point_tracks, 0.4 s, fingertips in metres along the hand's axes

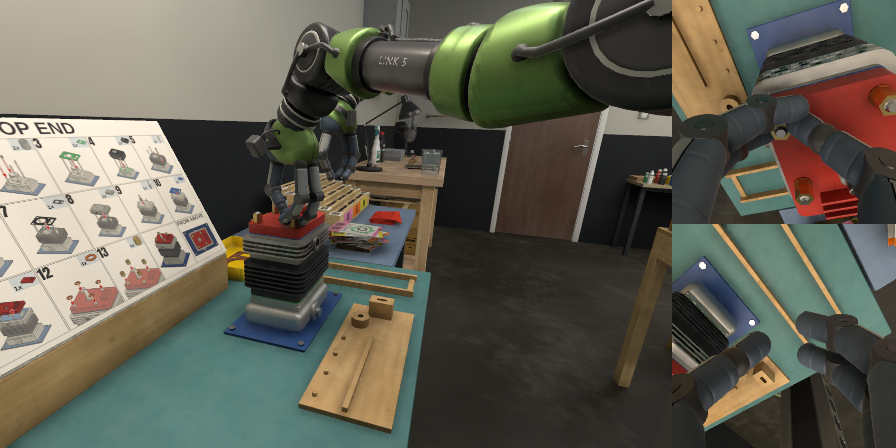R 2 -114 785, -4 96 27, 74 -16 66, 16, tips 0 -17 145, 12 16 147, -12 16 147. L -70 -11 561, -3 96 27, -78 -19 59, 0, tips 0 9 143, 12 6 140, -12 -12 146. Base. Camera 354, 4 -96 -27
0: (337.9, 115.7, 0.752)
1: (329.8, 172.4, 0.773)
2: (341.7, 171.4, 0.797)
3 thumb: (0.000, -0.017, 0.145)
4 index: (0.012, 0.016, 0.147)
5 middle: (-0.012, 0.016, 0.147)
10: (290.8, 139.1, 0.528)
11: (286.5, 215.2, 0.567)
12: (295.4, 217.5, 0.555)
13 thumb: (0.000, 0.009, 0.143)
14 index: (0.012, 0.006, 0.140)
15 middle: (-0.012, -0.012, 0.146)
base: (0.000, 0.000, 0.000)

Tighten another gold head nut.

0: (338.0, 115.6, 0.752)
1: (329.9, 172.3, 0.773)
2: (341.7, 171.3, 0.797)
3 thumb: (0.000, -0.018, 0.146)
4 index: (0.012, 0.016, 0.146)
5 middle: (-0.012, 0.015, 0.147)
10: (291.7, 135.1, 0.527)
11: (286.8, 211.8, 0.565)
12: (296.9, 213.8, 0.554)
13 thumb: (0.000, 0.012, 0.143)
14 index: (0.012, 0.003, 0.140)
15 middle: (-0.012, -0.015, 0.146)
